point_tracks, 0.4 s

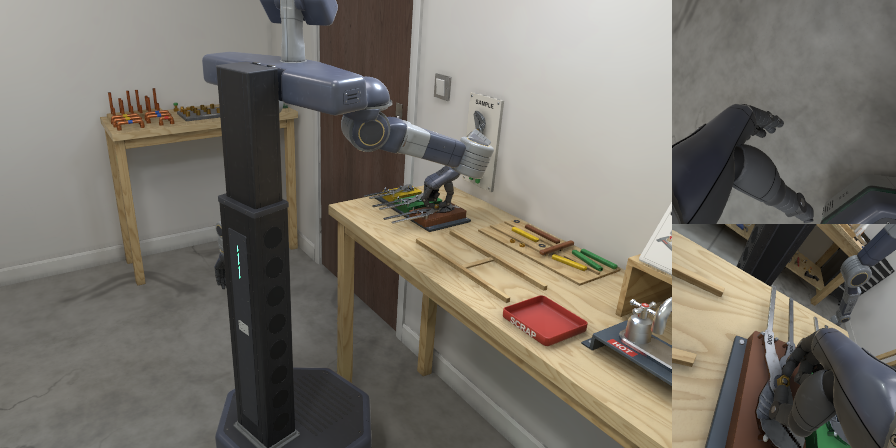R 314 -49 1859, -5 91 41, -98 4 -19, 5, tips 17 32 107, 18 59 108, 6 44 74, -10 40 66, -21 39 59. L -378 227 2213, 26 97 -1, 49 -14 -86, 96, tips 15 12 123, 21 -106 124, 4 -106 125, -13 -107 122, -28 -104 102. Base. Camera 1612, 0 -91 -41
0: (439.0, 171.4, 1.810)
1: (438.2, 207.3, 1.861)
2: (430.8, 207.6, 1.856)
3: (0.017, 0.032, 0.107)
4: (0.018, 0.059, 0.108)
5: (0.006, 0.044, 0.074)
6: (-0.010, 0.040, 0.066)
7: (-0.021, 0.039, 0.059)
10: (226.3, 252.5, 2.214)
11: (239.9, 282.5, 2.163)
12: (229.3, 284.1, 2.263)
13: (0.015, 0.012, 0.123)
14: (0.021, -0.106, 0.124)
15: (0.004, -0.106, 0.125)
16: (-0.013, -0.107, 0.122)
17: (-0.028, -0.104, 0.102)
base: (0.000, 0.000, 0.000)

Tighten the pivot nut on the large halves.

0: (439.4, 171.8, 1.809)
1: (438.0, 207.8, 1.859)
2: (431.8, 207.7, 1.857)
3: (0.018, 0.038, 0.102)
4: (0.019, 0.053, 0.104)
5: (0.006, 0.044, 0.070)
6: (-0.010, 0.041, 0.062)
7: (-0.020, 0.039, 0.056)
10: (226.4, 252.5, 2.214)
11: (240.0, 282.5, 2.163)
12: (229.3, 284.1, 2.263)
